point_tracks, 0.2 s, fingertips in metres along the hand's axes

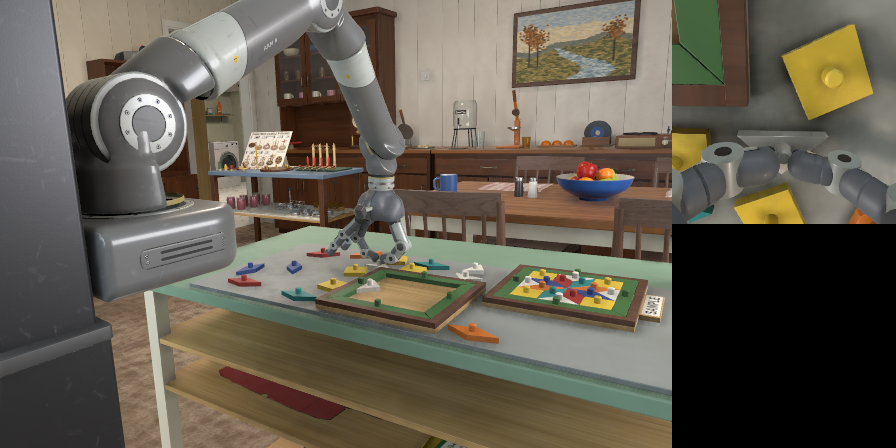R 103 88 1220, 0 97 23, -81 -14 57, 5, tips 0 -15 158, 30 122 159, 0 13 160, -30 122 159. Base. Camera 357, -4 -98 -19
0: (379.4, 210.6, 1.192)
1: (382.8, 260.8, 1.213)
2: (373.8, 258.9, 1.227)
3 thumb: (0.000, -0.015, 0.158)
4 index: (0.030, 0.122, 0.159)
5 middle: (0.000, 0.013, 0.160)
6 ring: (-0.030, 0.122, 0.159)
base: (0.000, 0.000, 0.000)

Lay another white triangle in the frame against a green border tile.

0: (379.3, 204.8, 1.189)
1: (381.8, 255.0, 1.211)
2: (374.6, 253.5, 1.223)
3 thumb: (0.000, -0.012, 0.156)
4 index: (0.030, 0.115, 0.165)
5 middle: (0.000, 0.007, 0.158)
6 ring: (-0.030, 0.115, 0.165)
